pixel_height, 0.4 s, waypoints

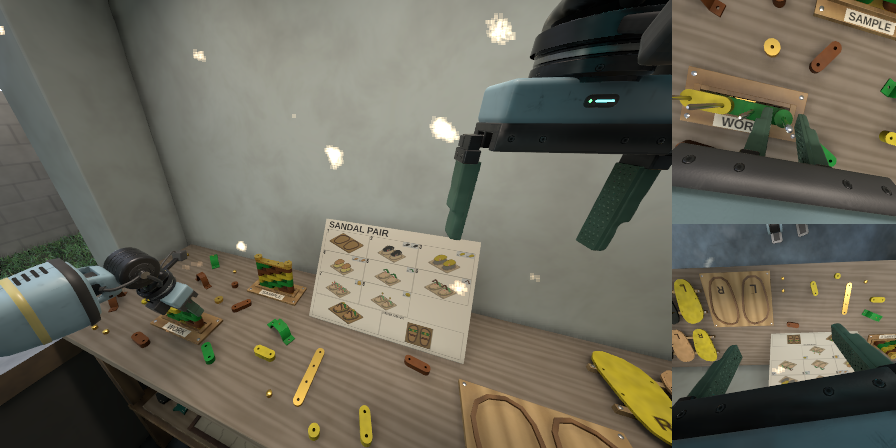R 178 97 191, 0 100 0, -99 0 16, 110. L -387 469 449, 13 93 36, 94 0 -35, 29. Base. Camera 548, 0 43 90, 100 0 0

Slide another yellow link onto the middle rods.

R522229451 L186316105 B500500500
